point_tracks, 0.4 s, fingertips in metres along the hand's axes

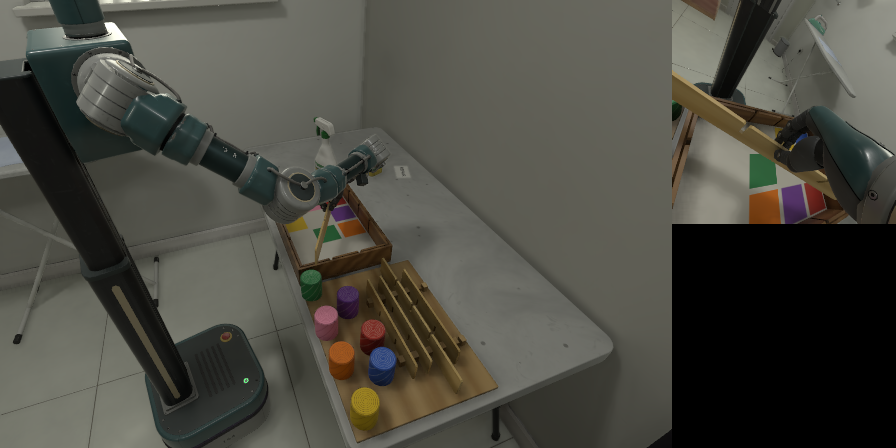R -23 -53 1097, -9 75 66, -99 -15 4, 1, tips 15 39 125, 24 55 126, 7 55 125, -10 43 56, -22 42 51. Base. Camera 815, 0 -78 -63
0: (330.7, 171.9, 1.018)
1: (330.8, 205.9, 1.096)
2: (324.0, 204.9, 1.097)
3 thumb: (0.015, 0.039, 0.125)
4 index: (0.024, 0.055, 0.126)
5 middle: (0.007, 0.055, 0.125)
6 ring: (-0.010, 0.043, 0.056)
7 little: (-0.022, 0.042, 0.051)
base: (0.000, 0.000, 0.000)

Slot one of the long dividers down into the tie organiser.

0: (319.1, 167.3, 1.051)
1: (319.6, 200.6, 1.130)
2: (313.1, 200.8, 1.125)
3 thumb: (0.015, 0.052, 0.120)
4 index: (0.023, 0.050, 0.124)
5 middle: (0.006, 0.047, 0.121)
6 ring: (-0.010, 0.044, 0.055)
